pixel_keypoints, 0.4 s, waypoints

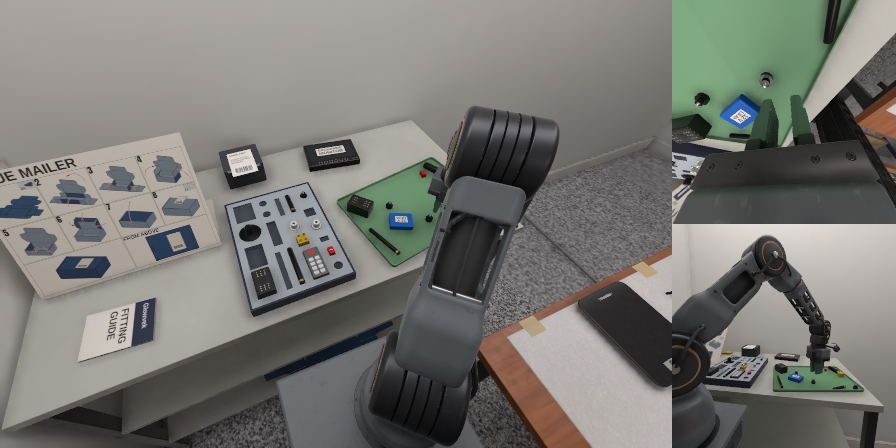R 286 -44 803, -1 64 77, 85 40 -33, 19. Base. Head -21 50. Camera 672, 0 -64 -77

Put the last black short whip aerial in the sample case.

R653413547629459544643468540 B500500500
